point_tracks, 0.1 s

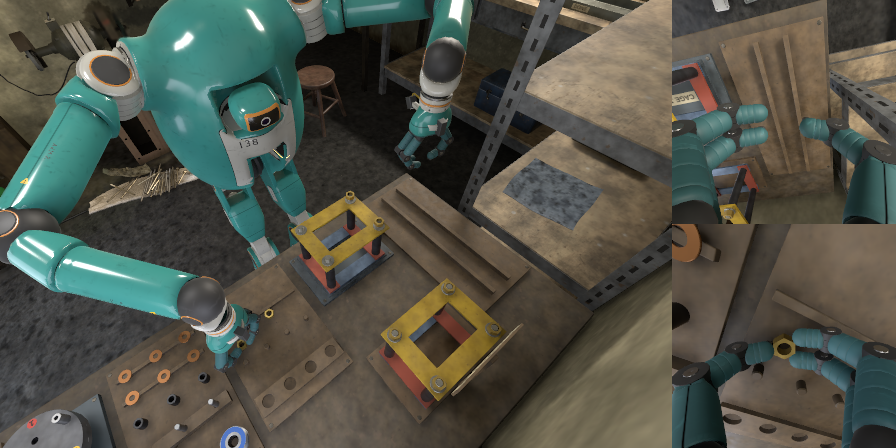R -199 261 697, 5 60 80, 38 -75 54, 14, tips 0 -17 130, 12 15 131, -12 12 131. L 201 -146 759, 5 61 79, 92 -34 20, 27, tips 0 23 129, 12 -22 130, -12 -22 130. Base. Camera 705, -5 -60 -80
0: (223.9, 325.0, 0.601)
1: (237.8, 352.2, 0.688)
2: (246.3, 337.0, 0.706)
3: (0.000, -0.017, 0.130)
4: (0.012, 0.015, 0.131)
5: (-0.012, 0.012, 0.131)
10: (430.6, 115.8, 0.664)
11: (429.9, 157.5, 0.764)
12: (412.4, 163.5, 0.754)
13: (0.000, 0.023, 0.129)
14: (0.012, -0.022, 0.130)
15: (-0.012, -0.022, 0.130)
base: (0.000, 0.000, 0.000)

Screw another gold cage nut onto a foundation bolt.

0: (223.9, 325.0, 0.601)
1: (237.9, 352.1, 0.688)
2: (246.3, 337.2, 0.706)
3: (0.000, -0.019, 0.129)
4: (0.012, 0.016, 0.131)
5: (-0.012, 0.010, 0.130)
13: (0.000, 0.023, 0.130)
15: (-0.012, -0.022, 0.131)
